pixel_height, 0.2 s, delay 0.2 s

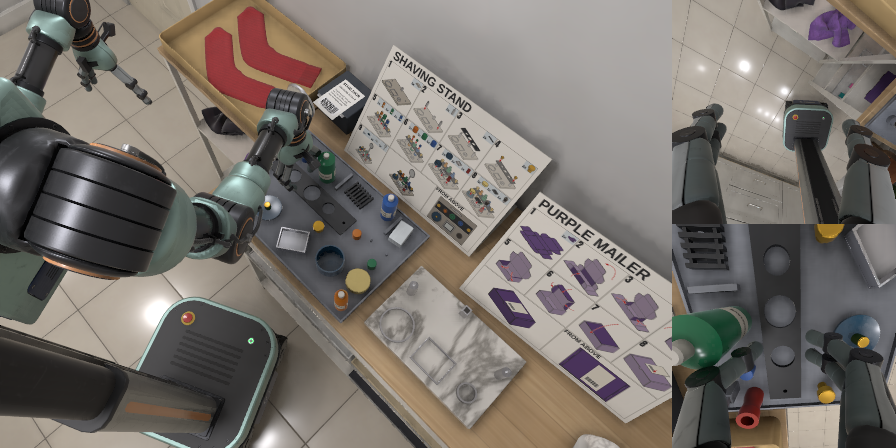R -91 972 574, 4 100 -7, -73 -2 -69, 47, tips 0 -32 146, 12 32 147, -12 32 147. L -512 843 726, 0 100 0, 94 0 -33, 126, tips 0 75 145, 12 -74 147, -12 -74 147. Base. Camera 1032, 0 91 41, 100 0 0

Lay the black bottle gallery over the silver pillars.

R299180030500500500499t500500500i500500500m500500501 L117090189 B500500500
